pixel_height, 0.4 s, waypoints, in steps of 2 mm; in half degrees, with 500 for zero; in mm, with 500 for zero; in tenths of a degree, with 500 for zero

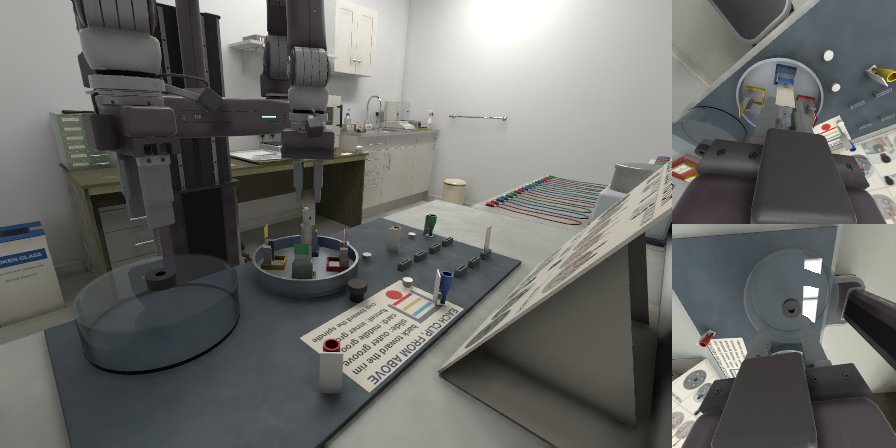R -227 128 384, 0 100 0, -79 0 61, 43. L -49 162 616, 0 100 0, 100 0 0, 25. Base. Camera 1129, 1 34 94, 100 -3 0

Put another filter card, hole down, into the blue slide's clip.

R150210501499501500500 L308198479500500500499 B500499500
